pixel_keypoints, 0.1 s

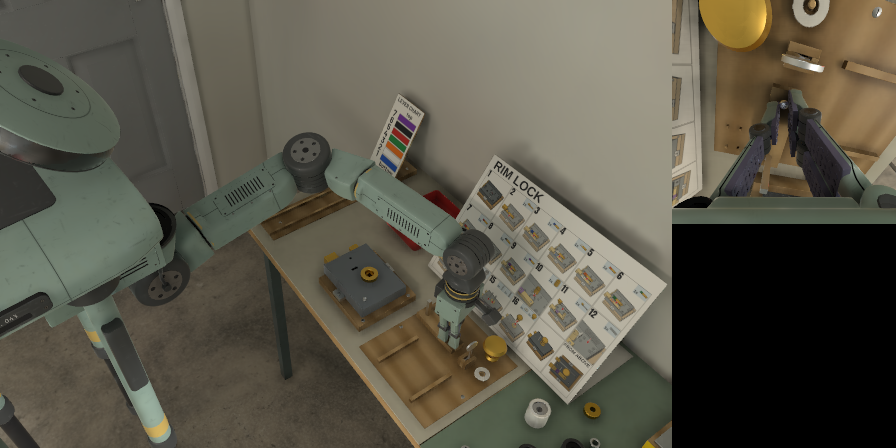R 235 224 1268, 1 70 72, -67 54 -51, 8. Base. Camera 1106, -1 -70 -72

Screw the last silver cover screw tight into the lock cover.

R621608499617657498611667500 B500500500
